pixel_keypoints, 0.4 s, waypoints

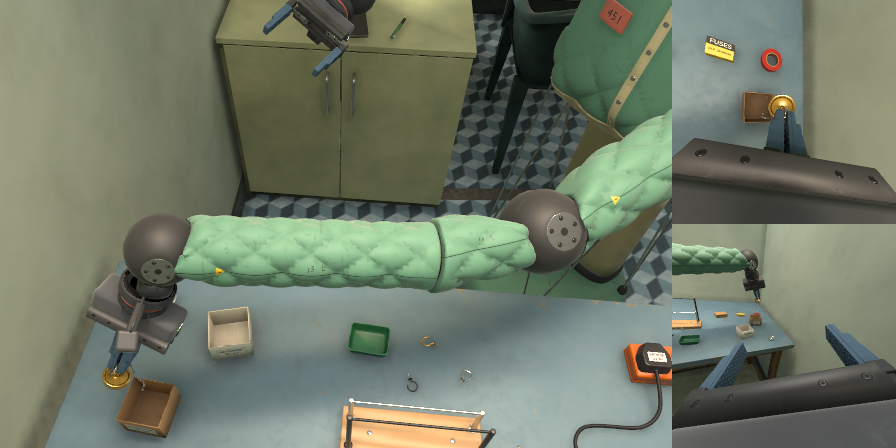R -79 -330 1036, -57 69 -44, -76 -65 -3, 110. L -298 189 762, -43 76 48, -89 -46 -6, 3. Camera 904, 0 -61 -79

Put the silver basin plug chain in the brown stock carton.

R494188501483271501431203500 L304617497276703497288712497
